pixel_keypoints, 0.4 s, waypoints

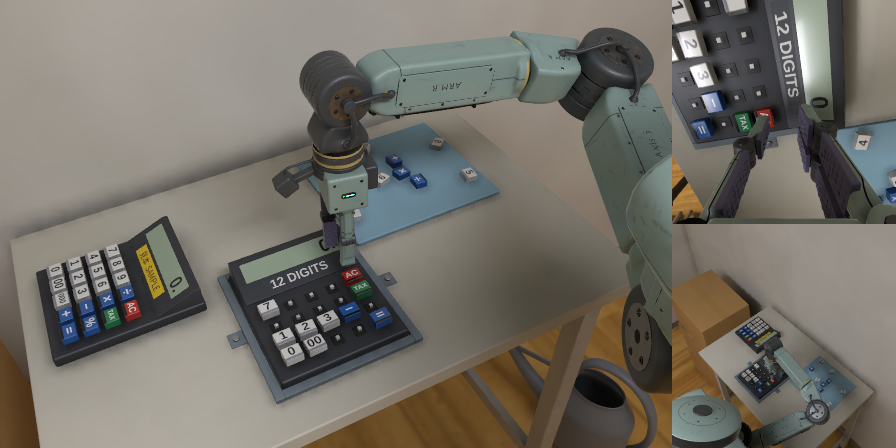R 10 28 893, 4 74 67, -26 -64 73, 30. Base. Camera 1510, -4 -74 -67

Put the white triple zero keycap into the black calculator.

R515331629517443621516413617 B500500500
